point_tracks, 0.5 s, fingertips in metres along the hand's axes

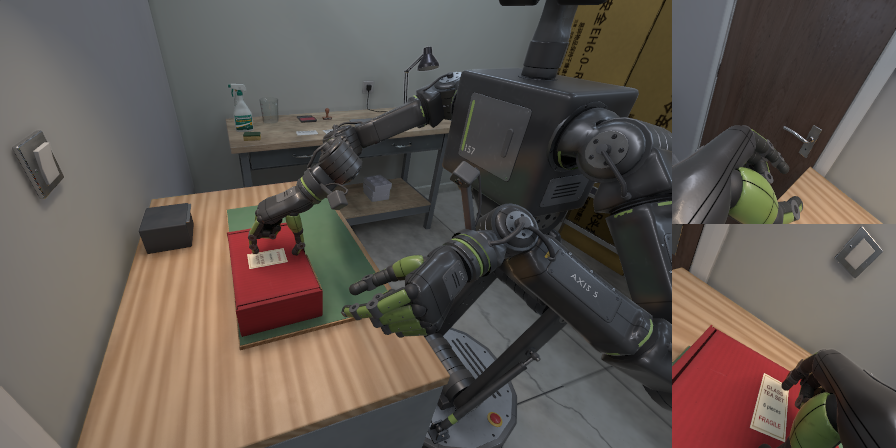R -129 51 654, -20 84 50, -96 -7 -26, 46, tips 17 1 122, 15 80 125, 6 43 74, -10 40 64, -21 38 59. L 25 95 406, -89 29 34, 22 -38 90, 17, tips 15 -25 124, 15 -69 126, 6 -43 74, -10 -40 66, -21 -39 59. Base. Camera 502, 2 -84 -54
0: (278.4, 196.2, 0.594)
1: (288.0, 248.9, 0.663)
2: (255.2, 247.2, 0.645)
3 thumb: (0.017, 0.001, 0.122)
4 index: (0.015, 0.080, 0.125)
5 middle: (0.006, 0.043, 0.074)
6 ring: (-0.010, 0.040, 0.064)
7 little: (-0.021, 0.038, 0.059)
10: (451.2, 275.8, 0.365)
11: (357.2, 289.7, 0.423)
12: (352.4, 306.7, 0.390)
13 thumb: (0.015, -0.025, 0.124)
14 index: (0.015, -0.069, 0.126)
15 middle: (0.006, -0.043, 0.074)
16 ring: (-0.010, -0.040, 0.066)
17 little: (-0.021, -0.039, 0.059)
base: (0.000, 0.000, 0.000)

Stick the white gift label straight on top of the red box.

0: (258.5, 200.1, 0.590)
1: (284.2, 248.6, 0.659)
2: (257.8, 253.3, 0.653)
3 thumb: (0.015, 0.012, 0.124)
4 index: (0.016, 0.080, 0.126)
6 ring: (-0.010, 0.040, 0.065)
7 little: (-0.021, 0.039, 0.060)
10: (451.2, 275.6, 0.365)
11: (357.3, 289.6, 0.423)
12: (352.4, 306.7, 0.390)
14 index: (0.015, -0.069, 0.125)
15 middle: (0.006, -0.043, 0.073)
16 ring: (-0.010, -0.040, 0.065)
17 little: (-0.022, -0.039, 0.059)
